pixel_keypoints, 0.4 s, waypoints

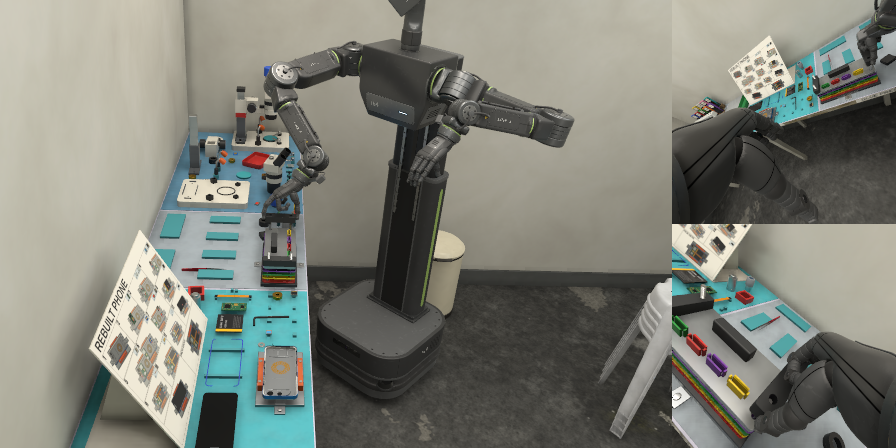R -158 -22 1875, -6 96 27, -94 3 -33, 53, tips 13 -1 104, 16 29 60, 3 99 104, -11 96 100, -16 28 52. L 242 -129 1693, -7 87 49, 83 -22 52, 81, tips 13 10 103, 18 -89 104, 3 -90 105, -11 -90 102, -24 -88 86. Base. Camera 1016, 7 -87 -48

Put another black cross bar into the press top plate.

R449433502457490500438490503t498518500i500500501m501492502r501491503l500500500 L593367500600424500573434500 B500500500
